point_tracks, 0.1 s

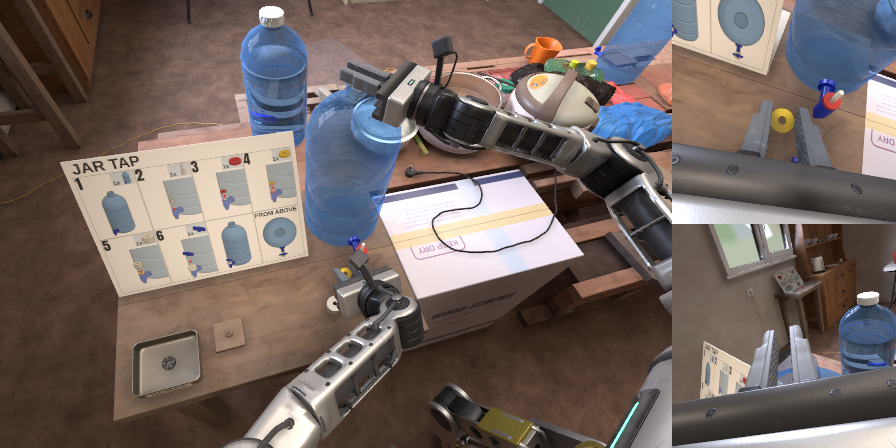R 25 -256 594, -85 -47 24, 52 -68 51, 14. L 21 96 709, -36 -23 90, 91 -29 29, 24. Base. Camera 759, 8 -56 -82
0: (414.3, 98.0, 0.565)
1: (344.7, 75.5, 0.586)
2: (354.7, 66.3, 0.603)
10: (372.7, 295.7, 0.601)
11: (355.4, 267.2, 0.716)
12: (335.4, 274.3, 0.703)
base: (0.000, 0.000, 0.000)

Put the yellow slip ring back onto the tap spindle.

0: (409.2, 106.0, 0.582)
1: (341.6, 84.7, 0.604)
2: (351.6, 75.4, 0.621)
10: (385.3, 279.7, 0.617)
11: (364.3, 255.6, 0.730)
12: (355.4, 258.1, 0.725)
